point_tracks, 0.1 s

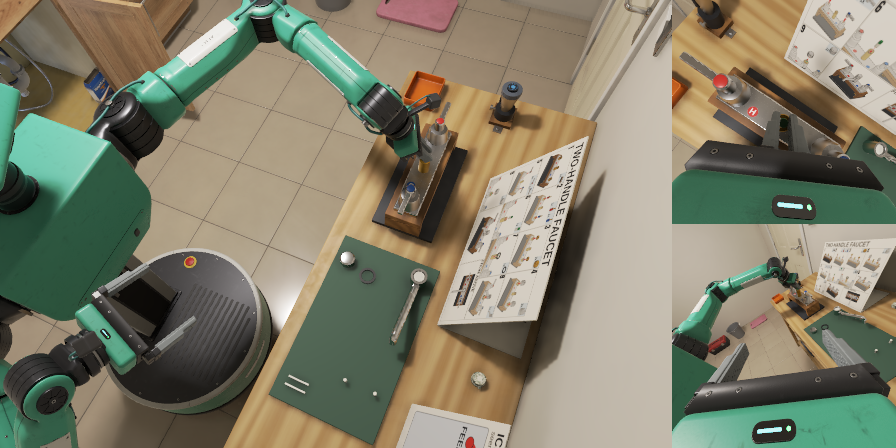R -280 120 809, 63 -51 59, 70 70 -15, 110. L 212 -165 1161, 58 36 73, 1 90 -45, 12. Base. Camera 1937, -7 -44 -90
0: (97.0, 344.0, 0.739)
1: (138.6, 268.1, 0.819)
2: (189.9, 325.4, 0.800)
10: (400.6, 127.2, 1.073)
11: (425.9, 158.6, 1.153)
12: (424.7, 147.1, 1.168)
base: (0.000, 0.000, 0.000)

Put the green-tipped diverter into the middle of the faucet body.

0: (97.0, 343.9, 0.739)
1: (138.6, 268.0, 0.819)
2: (189.9, 325.3, 0.800)
10: (400.5, 127.5, 1.073)
11: (425.6, 156.5, 1.157)
12: (424.8, 149.4, 1.165)
